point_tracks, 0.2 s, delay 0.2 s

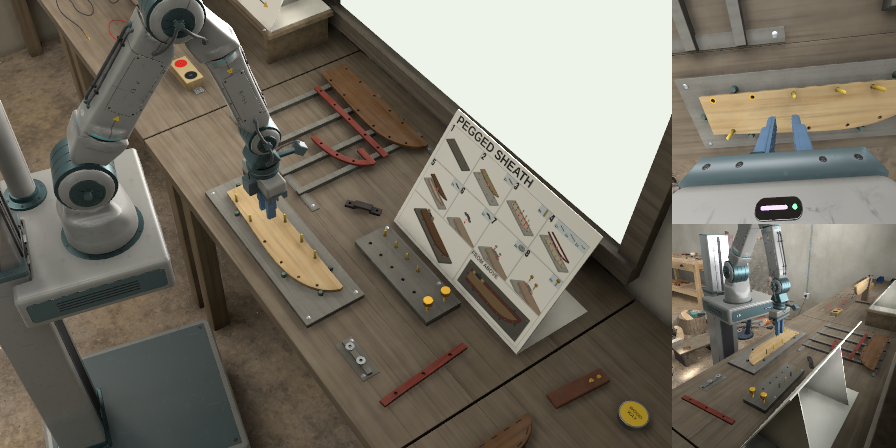R -150 -33 1796, 1 66 75, 55 62 -56, 22. Base. Camera 2190, -1 -66 -75
0: (262.5, 168.8, 1.706)
1: (261.8, 202.0, 1.808)
2: (271.3, 213.6, 1.784)
base: (0.000, 0.000, 0.000)

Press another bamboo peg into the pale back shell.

0: (312.6, 173.0, 1.696)
1: (309.0, 206.1, 1.797)
2: (319.1, 217.9, 1.774)
